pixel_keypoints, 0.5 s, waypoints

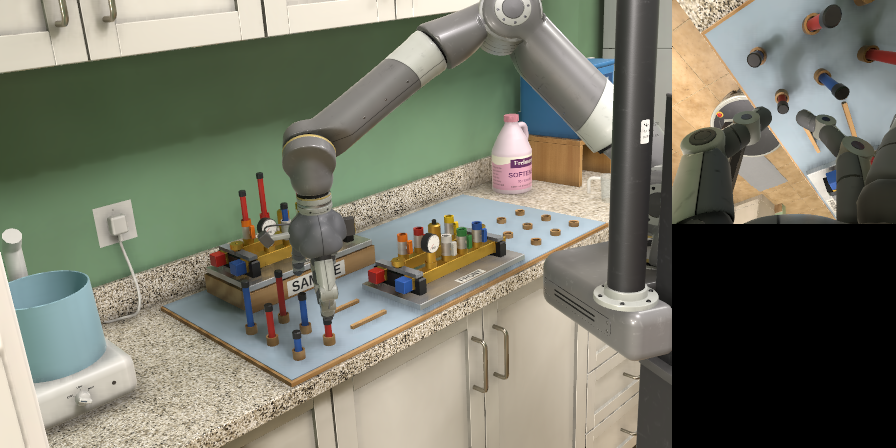R -20 138 1272, 9 93 36, -18 -34 92, 28, tips 0 -27 175, 30 125 157, 0 25 178, -30 124 157. Camera 1502, -9 -95 -31

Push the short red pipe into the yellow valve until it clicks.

R482525502491627500486607504t500500500i500500500m500500500r500500500
